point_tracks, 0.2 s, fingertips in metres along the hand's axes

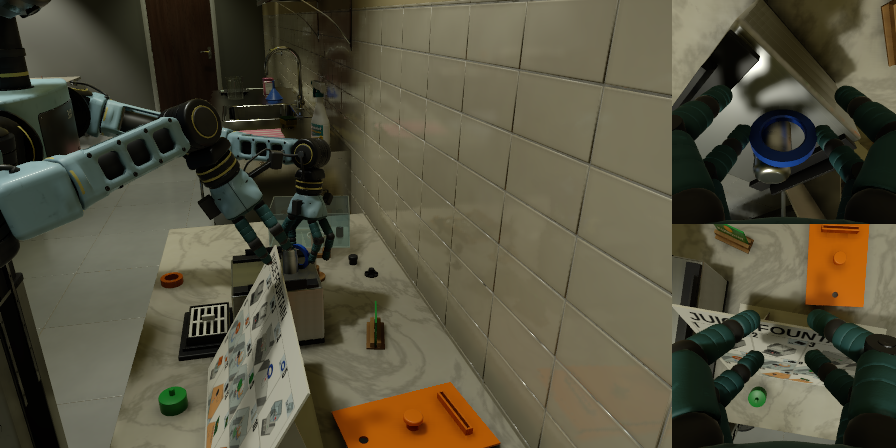R -104 31 816, 45 75 49, 37 34 -86, 34, tips 19 -25 131, 19 25 131, -19 25 131, -19 -25 131. L -71 62 1153, -8 97 23, 83 19 -52, 75, tips 19 45 131, 19 -46 131, -19 -35 133, -19 33 133. Base. Camera 1423, -1 -93 -38
0: (228.1, 183.3, 0.757)
1: (265.3, 236.3, 0.839)
2: (274.0, 248.9, 0.792)
3 thumb: (0.019, -0.025, 0.131)
4 index: (0.019, 0.025, 0.131)
5 middle: (-0.019, 0.025, 0.131)
6 ring: (-0.019, -0.025, 0.131)
10: (307.1, 198.2, 1.125)
11: (320.9, 255.1, 1.128)
12: (287.0, 245.8, 1.178)
13 thumb: (0.019, 0.045, 0.131)
14 index: (0.019, -0.046, 0.131)
15 middle: (-0.019, -0.035, 0.133)
16 ring: (-0.019, 0.033, 0.133)
base: (0.000, 0.000, 0.000)

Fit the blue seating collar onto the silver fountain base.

0: (228.1, 183.3, 0.757)
1: (265.3, 236.3, 0.839)
2: (274.1, 249.0, 0.792)
5 middle: (-0.019, 0.026, 0.131)
10: (306.9, 186.9, 1.115)
11: (320.8, 244.4, 1.120)
12: (287.0, 235.1, 1.170)
13 thumb: (0.019, 0.046, 0.131)
15 middle: (-0.019, -0.019, 0.131)
16 ring: (-0.019, 0.018, 0.131)
